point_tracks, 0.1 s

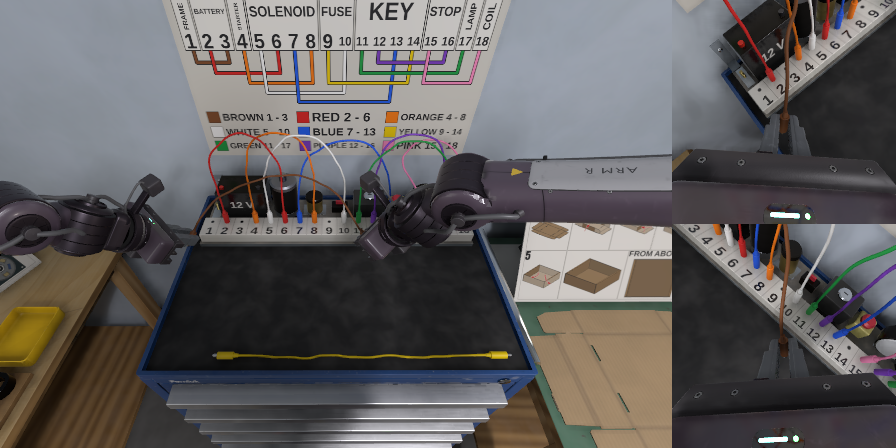R 62 24 659, -30 16 94, 69 -65 33, 11. L -292 25 653, 29 11 95, 72 63 -29, 11. Base. Head 0 46. Camera 585, 0 -70 -72
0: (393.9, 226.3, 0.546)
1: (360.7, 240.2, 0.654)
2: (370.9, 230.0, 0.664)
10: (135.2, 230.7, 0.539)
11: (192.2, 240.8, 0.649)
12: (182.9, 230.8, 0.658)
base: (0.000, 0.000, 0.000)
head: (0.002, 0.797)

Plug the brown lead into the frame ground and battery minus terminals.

0: (369.1, 226.8, 0.555)
1: (339.7, 233.2, 0.665)
2: (347.0, 227.2, 0.671)
10: (137.2, 230.5, 0.550)
11: (192.9, 234.0, 0.661)
12: (186.4, 228.1, 0.667)
